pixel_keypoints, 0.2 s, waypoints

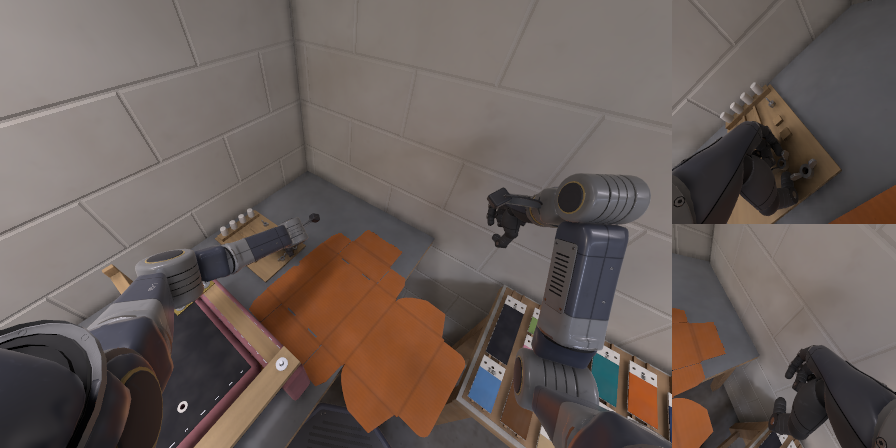R 351 20 564, 0 67 74, 16 -73 66, 17, tips 17 24 106, 17 70 108, 6 43 74, -10 40 66, -21 39 59. L -186 93 900, 0 67 75, 70 53 -47, 14, tips 17 -27 106, 17 -67 108, 6 -44 74, -10 -40 66, -21 -39 60. Base. Camera 737, 0 -67 -75

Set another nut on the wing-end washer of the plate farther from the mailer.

R683451500t501500500i499500499m500500500r500501500l500499500 L442505500449540503446534497t500496500i500504500m499500500r500500500l500500500 B500500500
